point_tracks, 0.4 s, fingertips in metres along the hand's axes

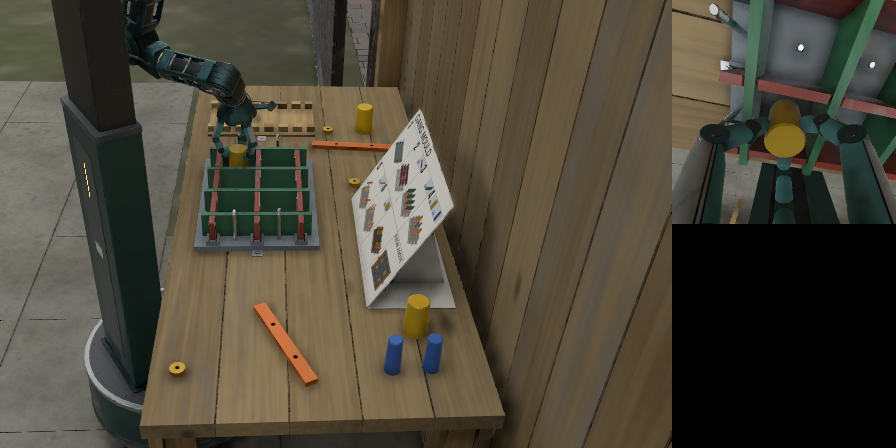R -252 -189 1905, -4 81 59, -24 56 -79, 40, tips 0 -27 152, 25 15 152, -24 14 152. Base. Camera 1054, 5 -81 -58
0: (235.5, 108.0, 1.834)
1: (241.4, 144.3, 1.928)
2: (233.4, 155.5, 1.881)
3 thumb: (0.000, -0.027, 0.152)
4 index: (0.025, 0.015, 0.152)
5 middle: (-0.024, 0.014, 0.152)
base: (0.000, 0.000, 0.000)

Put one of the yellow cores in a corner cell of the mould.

0: (235.6, 111.6, 1.840)
1: (240.5, 149.0, 1.928)
2: (234.5, 157.5, 1.892)
3 thumb: (0.000, -0.001, 0.140)
4 index: (-0.004, -0.006, 0.134)
5 middle: (0.004, -0.002, 0.135)
